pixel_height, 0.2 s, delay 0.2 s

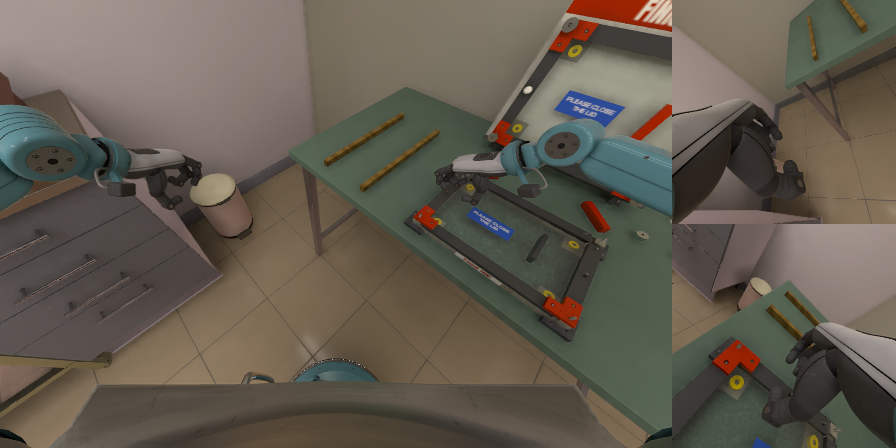R 289 415 378, -2 100 0, -71 -1 71, 24, tips 16 19 107, 16 74 108, 6 43 74. L -321 363 333, 0 100 1, -31 1 -95, 22, tips 17 -22 106, 17 -73 108, 6 -44 74. Base. Head 0 55. Camera 501, 0 82 57, 100 0 0

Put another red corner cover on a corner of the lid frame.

R488189089500495499501t500500500i500500500m500500500 L188193138500500500501t500500500i500500500m500500500 B500500500 E501500
